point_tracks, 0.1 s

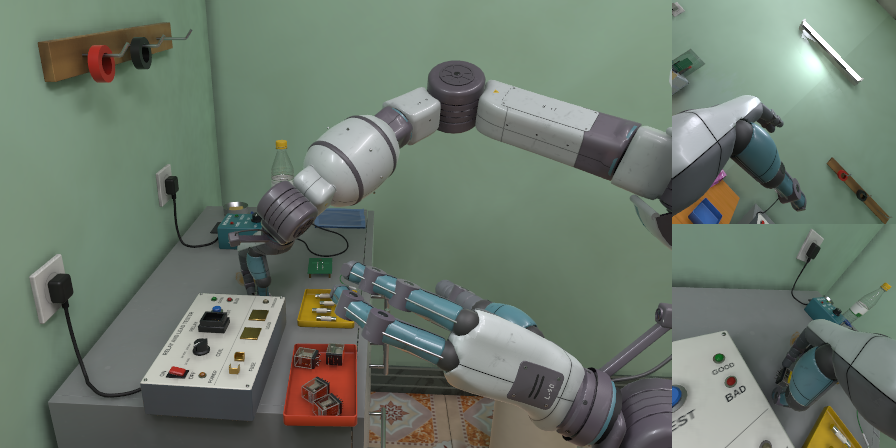R -162 147 1200, -3 93 37, -44 -34 83, 24, tips 21 27 153, 22 89 155, 9 54 92. L 67 62 560, -61 -39 70, 71 13 69, 119, tips 21 13 152, 30 -130 154, 6 -130 154. Camera 1405, -1 -93 -37
0: (254.5, 241.0, 1.156)
1: (259.5, 299.7, 1.182)
2: (252.4, 290.2, 1.219)
3: (0.021, 0.027, 0.153)
4: (0.022, 0.089, 0.155)
5: (0.009, 0.054, 0.092)
10: (507.4, 356.4, 0.477)
11: (447.6, 291.7, 0.608)
12: (355.7, 283.4, 0.512)
13: (0.021, 0.013, 0.152)
14: (0.030, -0.130, 0.154)
15: (0.006, -0.130, 0.154)

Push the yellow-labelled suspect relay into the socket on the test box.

0: (263.9, 238.5, 1.165)
1: (261.5, 297.8, 1.185)
2: (254.4, 288.4, 1.221)
3: (0.021, 0.026, 0.153)
10: (507.9, 355.7, 0.477)
11: (447.9, 291.2, 0.609)
12: (356.2, 282.9, 0.512)
